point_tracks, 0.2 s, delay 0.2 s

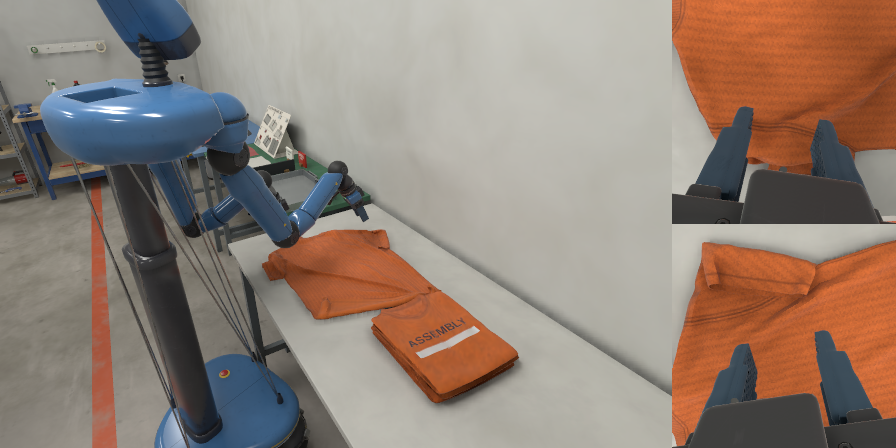R 102 -36 1642, 43 72 55, 37 41 -83, 47. L -194 18 1613, 34 79 52, 29 43 -85, 47. Base. Camera 902, -5 -88 -46
0: (348.3, 191.1, 1.576)
1: (357.2, 210.8, 1.670)
2: (364.3, 217.4, 1.614)
10: (272.7, 202.8, 1.551)
11: (287.1, 231.5, 1.584)
12: (283.9, 224.0, 1.641)
base: (0.000, 0.000, 0.000)

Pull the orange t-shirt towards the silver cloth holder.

0: (348.3, 191.2, 1.575)
1: (357.2, 210.8, 1.669)
2: (364.3, 217.4, 1.614)
10: (272.6, 202.8, 1.550)
11: (287.0, 231.5, 1.584)
12: (283.8, 224.0, 1.641)
base: (-0.002, 0.048, 0.167)
